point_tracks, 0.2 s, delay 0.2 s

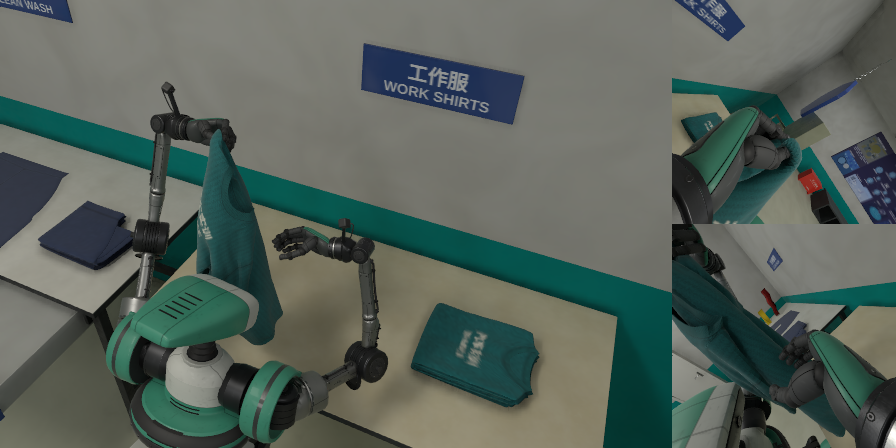R -148 67 1572, -92 37 -13, -35 -62 71, 42, tips 15 18 124, 21 76 126, 4 75 125, -12 76 122, -28 77 109. L -271 -199 1404, 39 52 -76, -92 24 -31, 0, tips 12 -42 124, 22 -50 126, 2 -50 127, -12 -47 122, -27 -49 109. Base. Camera 2336, 2 -76 -65
0: (321.1, 231.3, 1.588)
1: (283.2, 255.5, 1.550)
2: (276.6, 240.6, 1.594)
3: (0.015, 0.018, 0.124)
4: (0.021, 0.076, 0.126)
5: (0.004, 0.075, 0.125)
6: (-0.012, 0.076, 0.122)
7: (-0.028, 0.077, 0.109)
10: (210.5, 120.4, 1.496)
11: (217.7, 140.7, 1.401)
12: (225.9, 139.1, 1.408)
13: (0.012, -0.042, 0.124)
14: (0.022, -0.050, 0.126)
15: (0.002, -0.050, 0.127)
16: (-0.012, -0.047, 0.122)
17: (-0.027, -0.049, 0.109)
base: (0.000, 0.000, 0.000)

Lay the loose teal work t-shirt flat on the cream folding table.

0: (308.2, 237.1, 1.578)
1: (269.5, 261.3, 1.541)
2: (263.5, 246.7, 1.583)
3: (0.015, 0.020, 0.124)
4: (0.021, 0.075, 0.126)
10: (210.3, 120.3, 1.495)
11: (217.5, 140.6, 1.401)
12: (226.0, 139.0, 1.407)
13: (0.021, -0.083, 0.099)
14: (0.017, -0.024, 0.112)
15: (0.006, -0.034, 0.118)
16: (-0.012, -0.048, 0.122)
